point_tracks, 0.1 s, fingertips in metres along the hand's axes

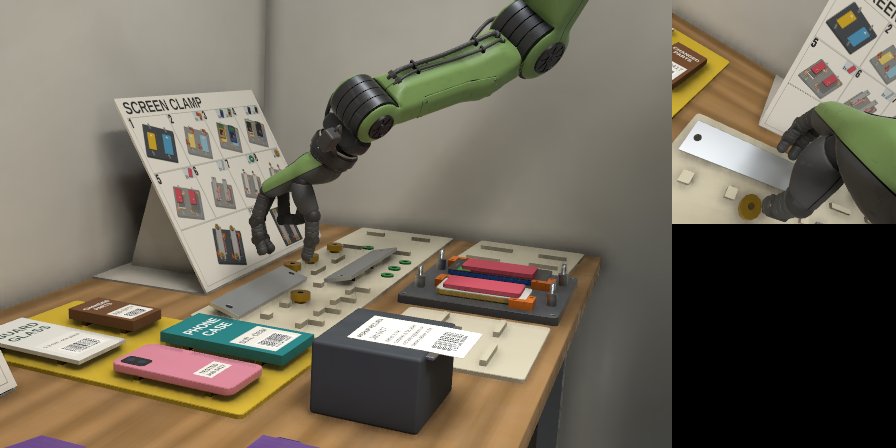R -68 32 1158, -4 98 18, -86 -12 50, 52, tips 15 13 125, 24 80 125, 6 80 125, -10 40 66. Base. Camera 345, 4 -98 -20
0: (287.5, 159.3, 1.137)
1: (307.4, 250.4, 1.140)
2: (263.6, 243.2, 1.176)
3 thumb: (0.015, 0.013, 0.125)
4 index: (0.024, 0.080, 0.125)
5 middle: (0.006, 0.080, 0.125)
6 ring: (-0.010, 0.040, 0.066)
base: (0.000, 0.000, 0.000)

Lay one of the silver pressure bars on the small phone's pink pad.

0: (269.9, 161.8, 1.137)
1: (289.2, 252.5, 1.148)
2: (242.9, 244.4, 1.176)
6 ring: (-0.010, 0.040, 0.067)
